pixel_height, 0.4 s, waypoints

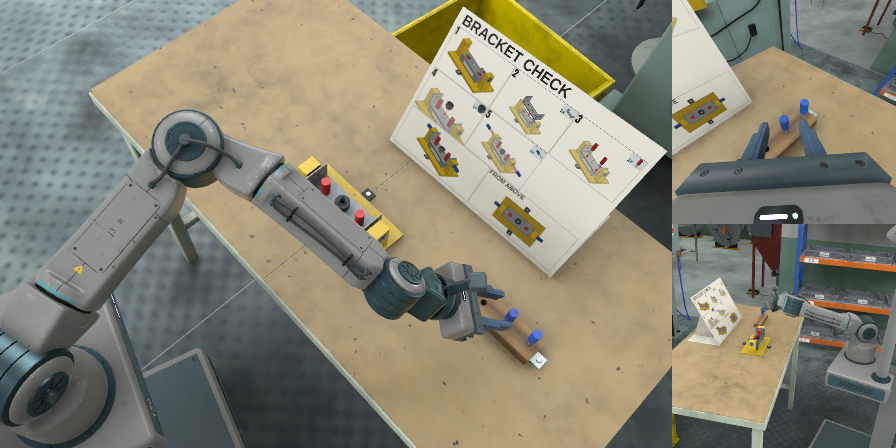R 281 915 328, 82 56 6, 7 1 -100, 42. Base. Camera 1013, 1 88 47, 100 -2 0

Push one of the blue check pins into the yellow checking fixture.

R511314067499500500500 B500500500
